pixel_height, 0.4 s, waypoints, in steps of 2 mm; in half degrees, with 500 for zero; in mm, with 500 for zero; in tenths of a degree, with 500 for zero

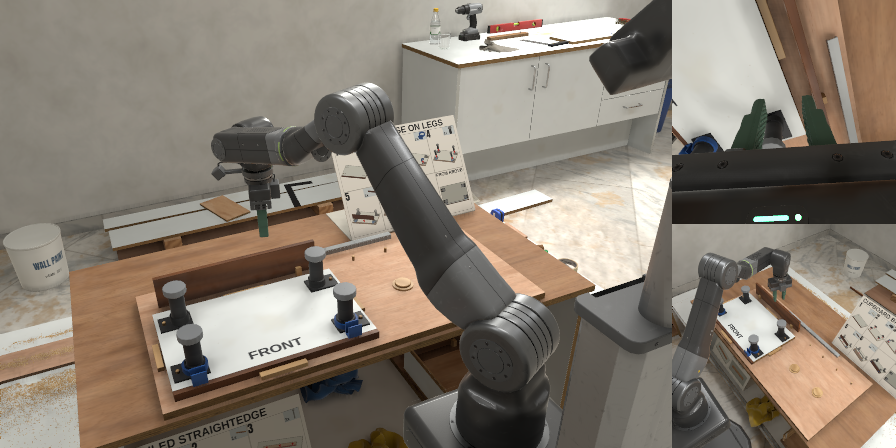R -191 660 1213, 0 100 0, -14 0 99, 35. Base. Camera 1671, -2 48 88, 100 3 0

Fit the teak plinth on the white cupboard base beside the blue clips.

R235238489500472500499
